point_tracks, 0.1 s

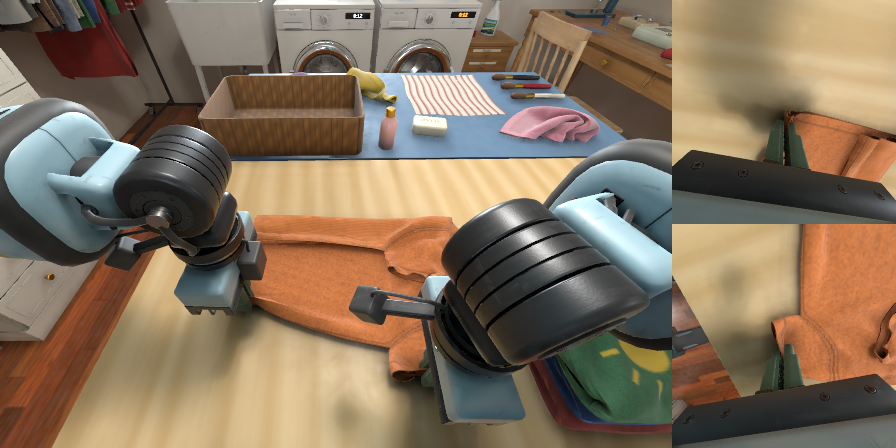R 109 170 310, 0 66 75, 2 -75 66, 4. L -129 105 378, 0 67 74, 2 -74 67, 4. Base. Camera 1173, 0 -67 -75
0: (468.4, 333.6, 0.221)
1: (432.5, 382.8, 0.302)
2: (428.2, 360.0, 0.318)
10: (214.6, 245.9, 0.290)
11: (245.1, 290.6, 0.386)
12: (240.7, 306.5, 0.370)
base: (0.000, 0.000, 0.000)

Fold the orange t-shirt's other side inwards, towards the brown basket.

0: (469.0, 330.3, 0.219)
1: (432.9, 380.6, 0.301)
2: (428.7, 358.8, 0.316)
10: (214.3, 245.4, 0.289)
11: (244.8, 290.9, 0.385)
12: (240.7, 305.6, 0.370)
